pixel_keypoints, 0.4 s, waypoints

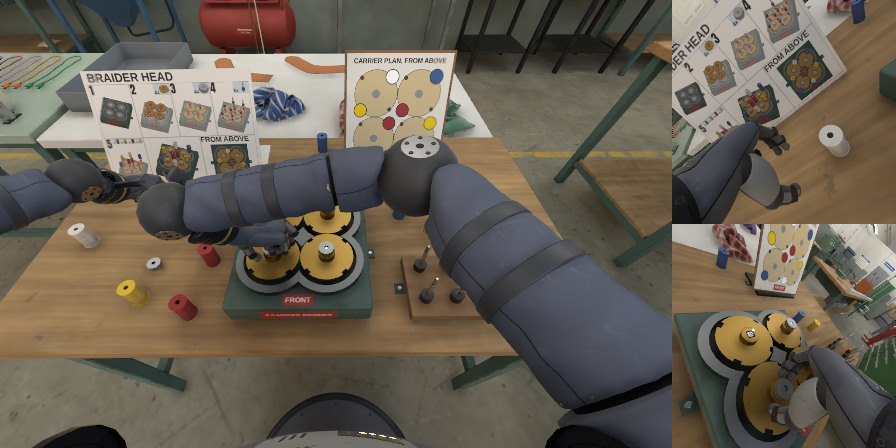R -130 50 550, 0 62 79, 84 -42 33, 40, tips 15 19 124, 23 74 126, 6 74 125, -9 41 65, -22 40 59. L -418 -33 675, 0 62 79, 4 79 -62, 50, tips 15 -14 124, 24 -79 126, 6 -79 125, -10 -40 66, -21 -39 59. Base. Head 0 52. Camera 570, 0 -62 -78

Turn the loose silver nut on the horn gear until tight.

R420477501428553488439521511t499500500i500500500m500500500r500500500l500500499 L301422500325493503334465497t500500500i500499500m500499500r500500500l500500500 B500500500
